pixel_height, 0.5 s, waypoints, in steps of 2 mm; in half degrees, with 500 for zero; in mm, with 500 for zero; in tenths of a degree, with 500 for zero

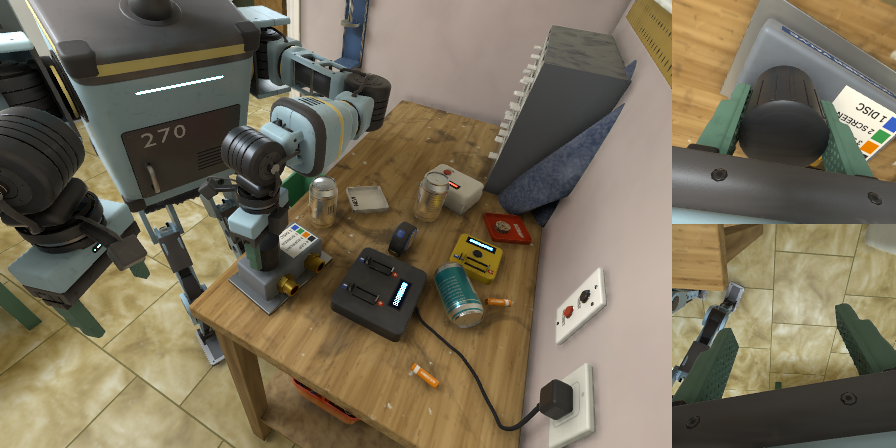R -259 381 242, 0 100 0, -20 0 -98, 80. L -102 471 410, 0 100 -1, 39 1 92, 53. Base. Camera 1464, 5 69 72, 100 -7 0

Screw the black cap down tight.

R117296542500500500500 L265254492501622499490 B500500500
